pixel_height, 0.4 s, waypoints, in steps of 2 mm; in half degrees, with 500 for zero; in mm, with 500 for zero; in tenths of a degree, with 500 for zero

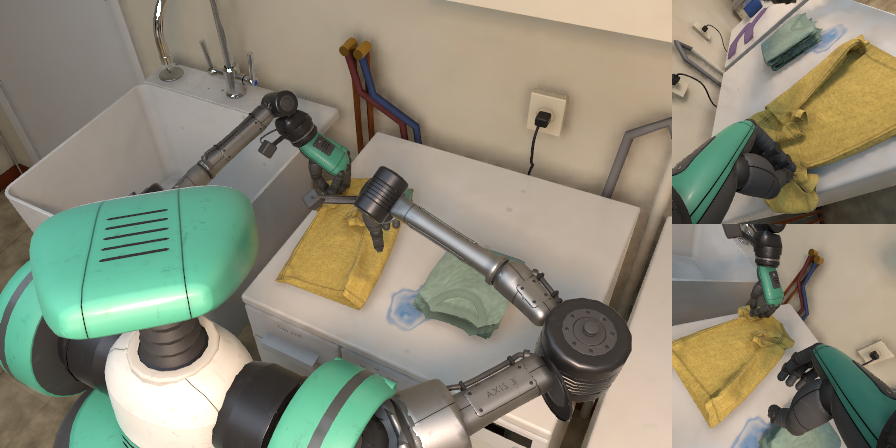R -1 835 784, 0 100 1, 9 -1 100, 33, tips 15 23 124, 21 71 125, 4 71 125, -13 72 122, -28 73 109. L -97 945 1010, -6 100 2, -93 -7 36, 0, tips 13 -41 123, 21 -46 124, 2 -49 126, -13 -47 122, -28 -49 110. Base. Camera 1831, -6 71 70, 100 9 0

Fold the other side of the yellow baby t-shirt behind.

R358237494500482500501t500500500i500500500m500500500r500500500l500500500 L334192448502499505500t507470484i497516491m503511494r500499500l500500500 B500500500
